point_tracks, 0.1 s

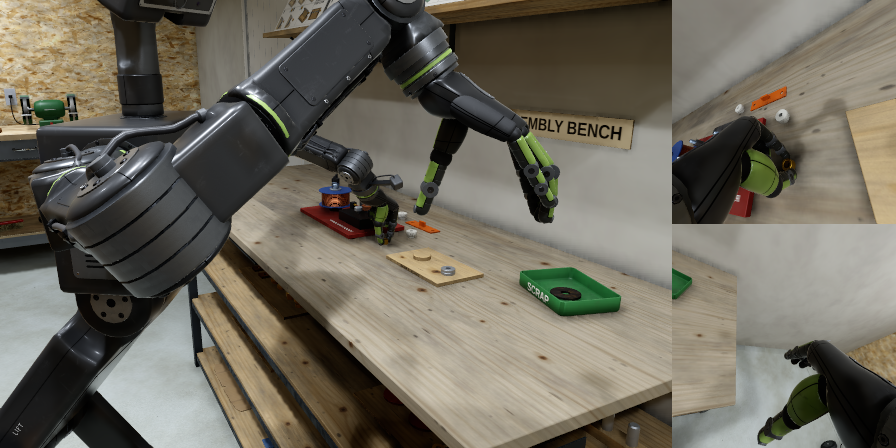R 149 -19 581, 1 96 27, 99 3 -13, 96, tips 15 -12 123, 21 106 124, 4 106 125, -13 107 122, -28 104 102. L 123 36 1404, 1 96 28, -63 23 -74, 6, tips 15 -31 124, 16 -59 126, 7 -45 63, -10 -43 56, -22 -41 51. Base. Camera 435, -1 -96 -27
0: (486.6, 85.2, 0.548)
1: (422.4, 203.2, 0.588)
2: (537.2, 205.8, 0.573)
3: (0.015, -0.012, 0.123)
4: (0.021, 0.106, 0.124)
5: (0.004, 0.106, 0.125)
6: (-0.013, 0.107, 0.122)
7: (-0.028, 0.104, 0.102)
10: (385.0, 190.4, 1.370)
11: (381.4, 238.5, 1.394)
12: (387.3, 236.0, 1.413)
13: (0.015, -0.031, 0.124)
14: (0.016, -0.059, 0.126)
15: (0.007, -0.045, 0.063)
16: (-0.010, -0.043, 0.056)
17: (-0.022, -0.041, 0.051)
base: (0.000, 0.000, 0.000)

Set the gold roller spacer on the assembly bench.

0: (486.7, 85.2, 0.548)
1: (422.6, 203.2, 0.588)
2: (537.3, 205.7, 0.574)
10: (385.2, 189.0, 1.369)
11: (381.2, 237.3, 1.392)
12: (387.8, 234.5, 1.413)
13: (0.015, -0.028, 0.124)
14: (0.016, -0.062, 0.126)
16: (-0.010, -0.041, 0.056)
17: (-0.021, -0.041, 0.051)
